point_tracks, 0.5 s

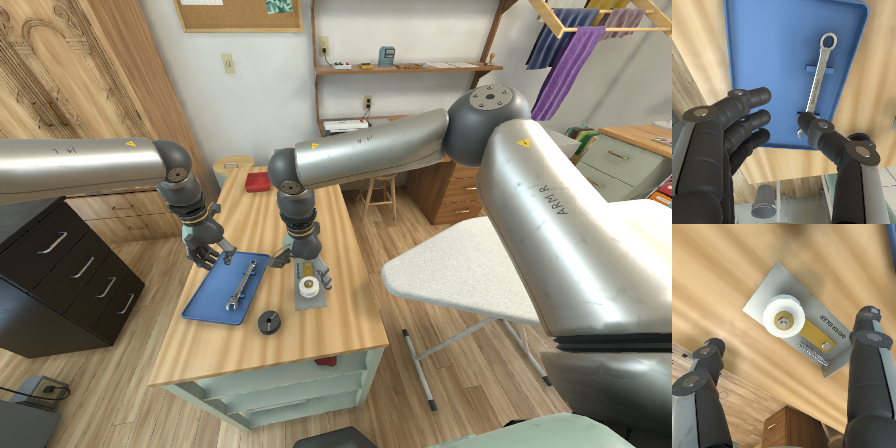R -77 124 607, 0 74 67, -81 -39 43, 123, tips 0 -69 147, 23 76 148, 0 72 148, -23 76 146. L -325 99 637, 2 75 66, 100 5 -8, 25, tips 0 23 145, 23 -21 146, 0 -21 147, -23 -21 147. Base. Head -11 42. Camera 605, 0 -75 -67
0: (301.3, 238.1, 0.527)
1: (327.4, 283.3, 0.577)
2: (286.4, 257.7, 0.638)
3: (0.000, -0.069, 0.147)
4: (0.023, 0.076, 0.148)
5: (0.000, 0.072, 0.148)
6: (-0.023, 0.076, 0.146)
10: (200.3, 226.5, 0.558)
11: (225.6, 259.1, 0.635)
12: (210.0, 258.1, 0.639)
13: (0.000, 0.023, 0.145)
14: (0.023, -0.021, 0.146)
15: (0.000, -0.021, 0.147)
16: (-0.023, -0.021, 0.147)
base: (0.000, 0.000, 0.000)
head: (-0.198, 0.725)

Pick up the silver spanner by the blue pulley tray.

0: (301.0, 237.8, 0.531)
1: (329.4, 278.2, 0.590)
2: (283.4, 261.2, 0.631)
3: (0.000, -0.068, 0.145)
4: (0.023, 0.067, 0.146)
5: (0.000, 0.066, 0.147)
6: (-0.023, 0.067, 0.147)
10: (208.5, 228.7, 0.565)
11: (232.1, 260.5, 0.643)
12: (216.3, 259.2, 0.647)
15: (0.000, -0.021, 0.146)
16: (-0.023, -0.021, 0.146)
